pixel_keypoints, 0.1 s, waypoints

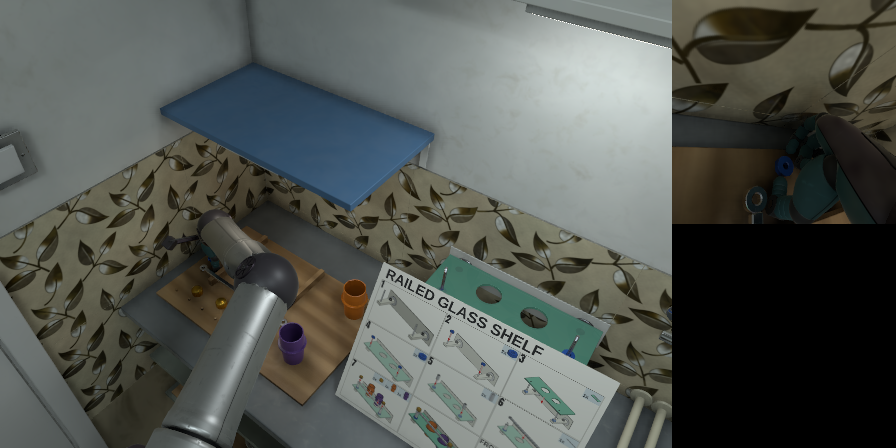R -311 90 1330, 0 73 68, -35 -64 69, 17, tips 17 24 106, 17 70 107, 6 43 75, -10 40 66, -21 39 60. Base. Camera 1834, 0 -74 -68

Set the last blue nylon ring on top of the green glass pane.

R370500500379558502376546498t500505500i500496501r500500500l499501499 B500500500
